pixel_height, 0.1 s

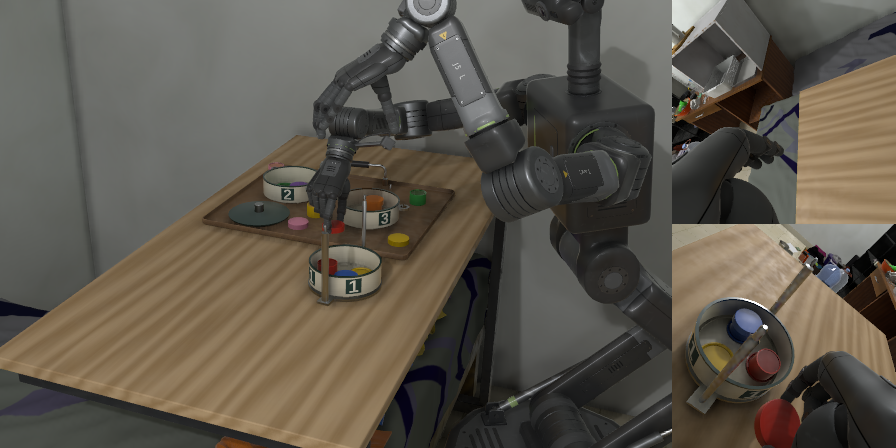R 1 746 1672, 1 100 0, -42 1 -91, 27, tips 15 17 124, 14 75 125, 7 45 63, -10 42 56, -22 42 51. L 38 409 1291, 0 100 0, 100 0 8, 96, tips 15 12 123, 21 -106 124, 4 -106 125, -13 -107 122, -28 -104 102. Base. Camera 832, 0 41 91, 100 -1 0

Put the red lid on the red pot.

R329235083500500501485t501519497i502483497m500500501r500499501l500500500 L357126424 B500500500
